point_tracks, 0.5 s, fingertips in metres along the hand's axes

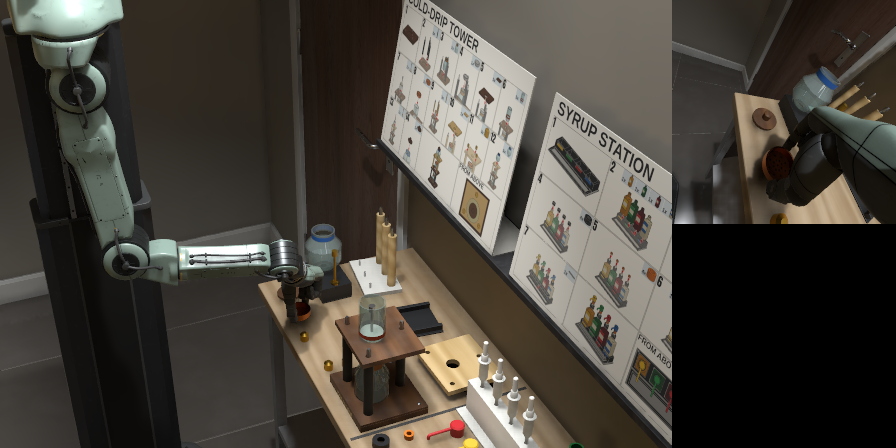R -89 206 2436, 1 84 53, 35 -50 79, 33, tips 20 20 149, 20 92 150, 8 52 79, -13 49 70. Base. Camera 1520, -1 -84 -54
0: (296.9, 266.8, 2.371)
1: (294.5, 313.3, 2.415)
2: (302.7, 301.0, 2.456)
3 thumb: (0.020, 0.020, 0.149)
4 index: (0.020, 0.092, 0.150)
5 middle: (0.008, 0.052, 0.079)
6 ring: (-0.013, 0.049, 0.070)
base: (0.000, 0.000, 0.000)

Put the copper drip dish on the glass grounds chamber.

0: (308.5, 253.1, 2.292)
1: (305.2, 299.3, 2.343)
2: (314.2, 290.9, 2.370)
3 thumb: (0.020, 0.031, 0.148)
4 index: (0.021, 0.081, 0.149)
5 middle: (0.008, 0.053, 0.076)
6 ring: (-0.014, 0.052, 0.067)
